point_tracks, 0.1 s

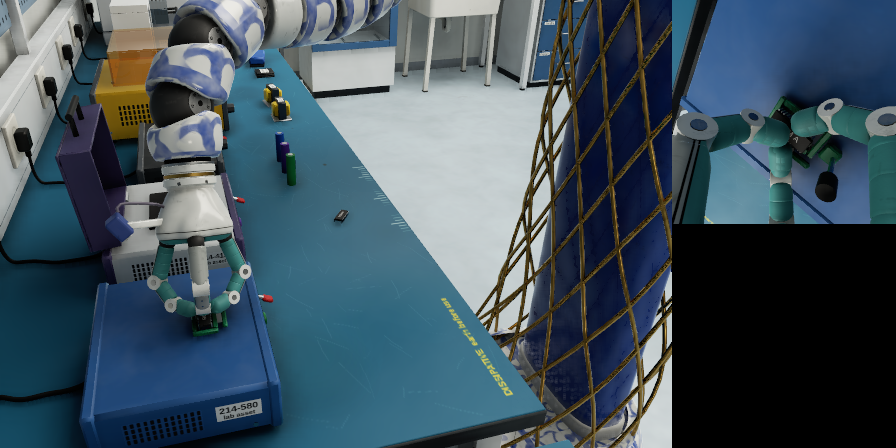R -154 107 692, 9 99 7, -23 -5 97, 8, tips 0 -5 130, 15 6 132, -15 5 132. Camera 1328, -1 -87 -50
0: (192.3, 212.5, 0.683)
1: (203.2, 317.1, 0.678)
2: (202.8, 312.2, 0.705)
3: (0.000, -0.005, 0.130)
4: (0.015, 0.006, 0.132)
5: (-0.015, 0.005, 0.132)

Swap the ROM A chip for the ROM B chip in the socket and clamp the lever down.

0: (188.9, 187.0, 0.667)
1: (199.7, 293.3, 0.667)
2: (199.7, 290.3, 0.686)
3: (0.000, -0.005, 0.129)
4: (0.009, 0.005, 0.129)
5: (-0.009, 0.005, 0.129)
